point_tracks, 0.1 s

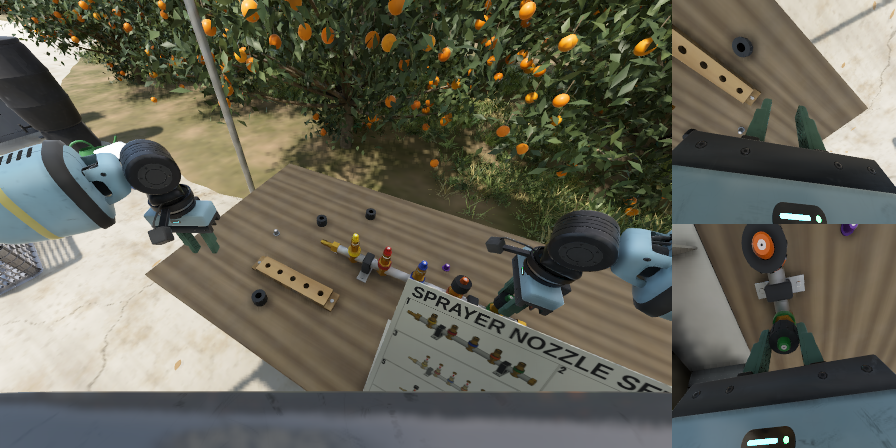R 368 169 484, 0 69 72, 43 -65 63, 34. L -300 52 512, 0 69 72, -100 -1 0, 34. Base. Camera 575, 0 -69 -72
0: (542.1, 271.0, 0.398)
1: (505.5, 312.2, 0.467)
2: (504.4, 290.4, 0.501)
10: (177.4, 206.8, 0.426)
11: (192.0, 245.8, 0.513)
12: (215.5, 246.1, 0.512)
base: (0.000, 0.000, 0.000)

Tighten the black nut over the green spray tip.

0: (542.6, 271.0, 0.398)
1: (505.9, 310.0, 0.471)
2: (504.9, 292.5, 0.498)
10: (177.5, 206.7, 0.426)
11: (192.1, 245.8, 0.512)
12: (215.6, 246.1, 0.512)
